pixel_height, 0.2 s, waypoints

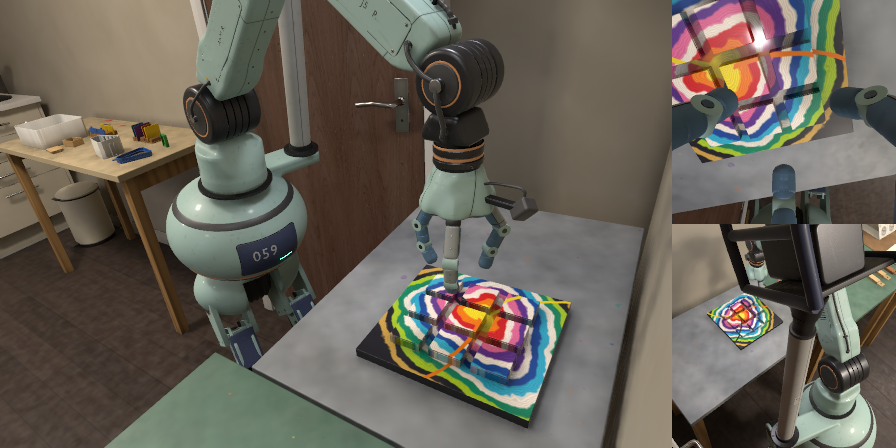R 125 358 506, 0 100 0, -98 0 -18, 68, tips 0 -42 147, 36 21 146, -36 21 147. Base. Camera 525, -5 48 88, 99 11 0

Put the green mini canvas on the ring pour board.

R490270166500500500501t500501500i501499500m500500500 B500500500
